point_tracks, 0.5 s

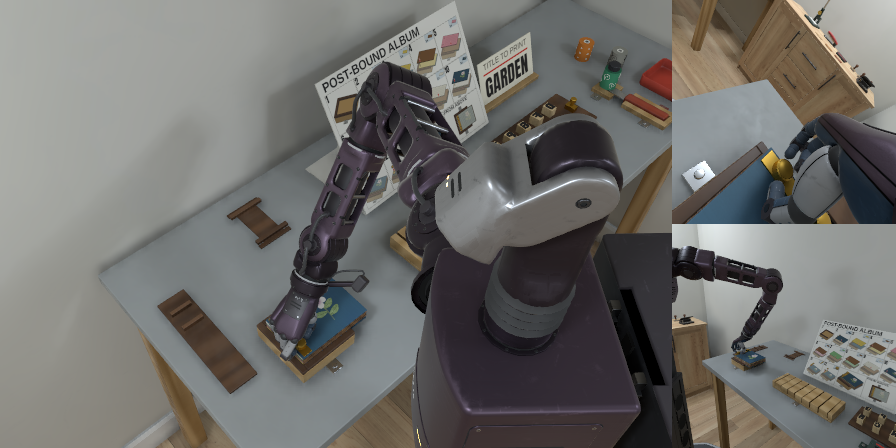R -63 211 1177, -1 64 77, -54 64 -55, 16, tips 14 20 91, 14 60 91, 6 37 62, -8 34 54, -18 33 49. Base. Camera 1895, 0 -64 -77
0: (296.2, 306.9, 1.086)
1: (304.3, 337.3, 1.187)
2: (292.5, 352.6, 1.167)
3: (0.014, 0.020, 0.091)
4: (0.014, 0.060, 0.091)
5: (0.006, 0.037, 0.062)
6: (-0.008, 0.034, 0.054)
7: (-0.018, 0.033, 0.049)
base: (0.000, 0.000, 0.000)

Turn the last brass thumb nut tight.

0: (295.4, 308.0, 1.084)
1: (294.1, 337.8, 1.186)
2: (303.2, 354.2, 1.166)
5: (0.006, 0.037, 0.061)
6: (-0.008, 0.034, 0.055)
7: (-0.018, 0.032, 0.050)
